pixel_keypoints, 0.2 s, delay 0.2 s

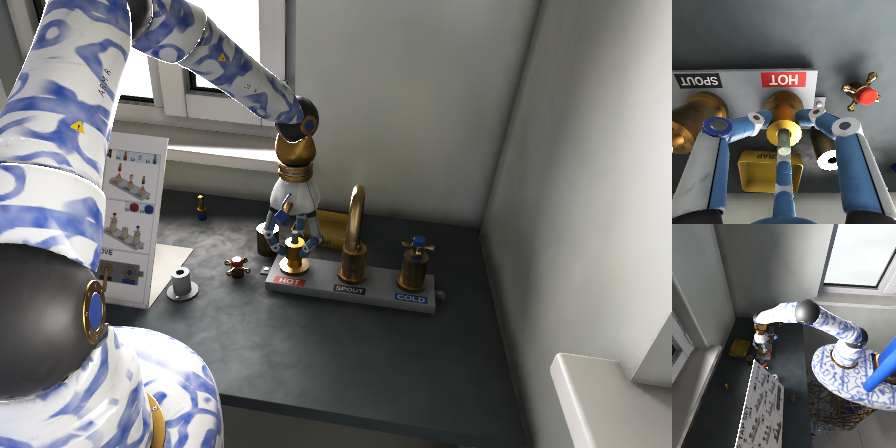R -79 43 869, -6 85 52, -77 -37 52, 30, tips 0 -23 146, 20 11 146, -19 11 146. Base. Camera 564, 6 -85 -52

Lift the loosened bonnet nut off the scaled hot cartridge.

R459447498468529516449531480t500518491i476484485m527489484 B500500500
